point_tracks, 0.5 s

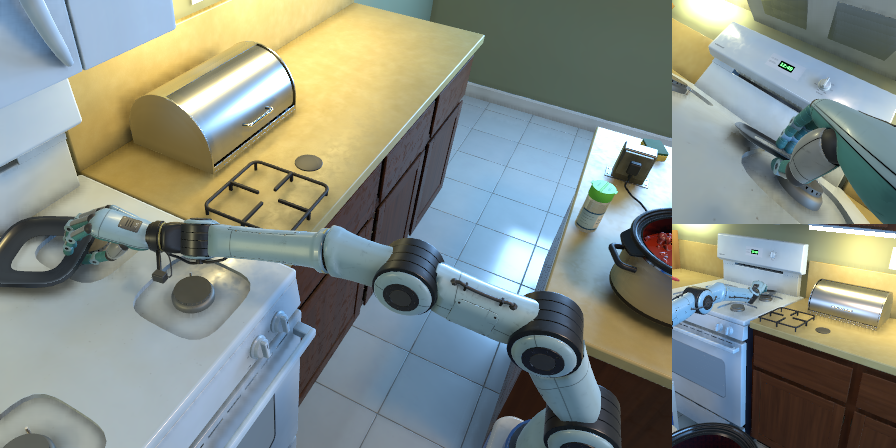R -533 60 1113, -80 42 43, -60 -63 -49, 17, tips 19 39 147, 25 73 149, 5 75 149, -15 74 144, -33 77 130. Camera 838, 6 -75 -66
0: (114.4, 227.9, 1.062)
1: (85.9, 257.2, 1.123)
2: (71.0, 246.3, 1.104)
3: (0.019, 0.039, 0.147)
4: (0.025, 0.073, 0.149)
5: (0.005, 0.075, 0.149)
6: (-0.015, 0.074, 0.144)
7: (-0.033, 0.077, 0.130)

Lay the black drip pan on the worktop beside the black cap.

0: (115.3, 228.5, 1.063)
1: (87.2, 258.1, 1.124)
2: (71.4, 246.6, 1.104)
3: (0.017, 0.035, 0.148)
4: (0.025, 0.074, 0.149)
5: (0.005, 0.072, 0.149)
7: (-0.033, 0.076, 0.130)
